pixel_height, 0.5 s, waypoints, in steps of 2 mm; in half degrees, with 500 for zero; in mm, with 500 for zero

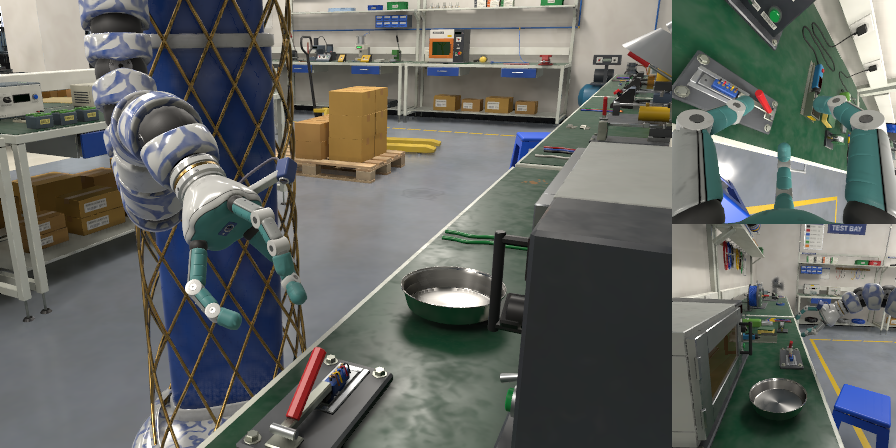R -70 250 572, 54 56 -63, -50 -38 -77, 75, tips 0 -46 147, 39 23 147, -39 23 147. Camera 1209, 0 30 95, 100 1 0

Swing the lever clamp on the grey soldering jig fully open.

R262301474497491503494t500504500i498498500m502498500
